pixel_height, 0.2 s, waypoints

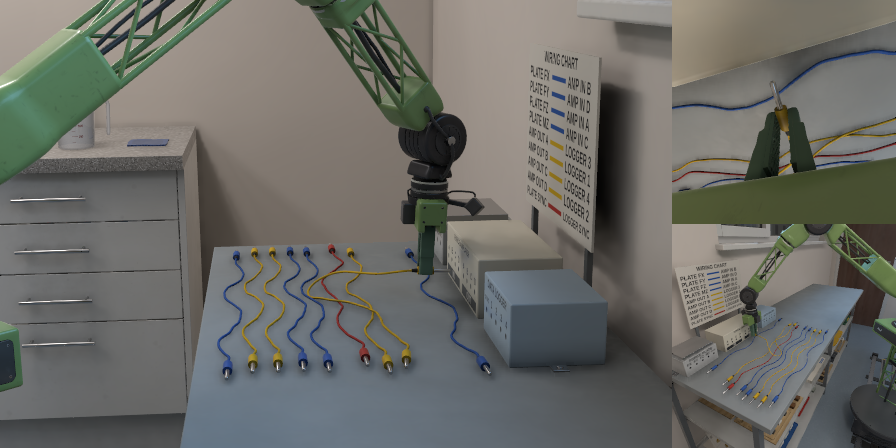R 147 495 1784, -5 100 0, 7 0 -100, 12. Base. Camera 538, 0 22 98, 100 1 0

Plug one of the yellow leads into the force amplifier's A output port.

R430279035500500500488 B500500501
